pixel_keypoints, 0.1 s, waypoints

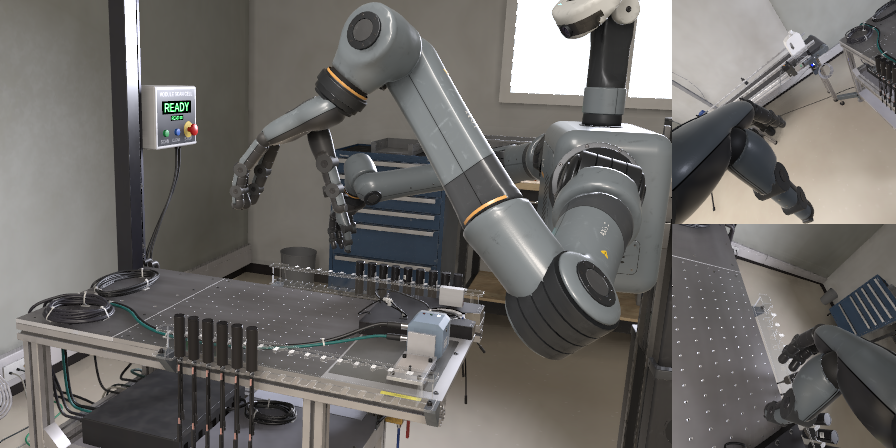R 16 54 1775, 4 99 14, -34 -12 93, 56, tips 16 11 123, 27 83 125, 6 83 125, -13 41 66. L -54 -31 864, -3 98 21, 97 8 -21, 96, tips 17 13 122, 29 -106 123, 6 -107 125, -18 -107 121. Base. Camera 570, 3 -98 -21

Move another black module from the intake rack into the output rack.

R487462458504535460480533455t500499500i500500500m500500500r500500499 L458317500 B500500500
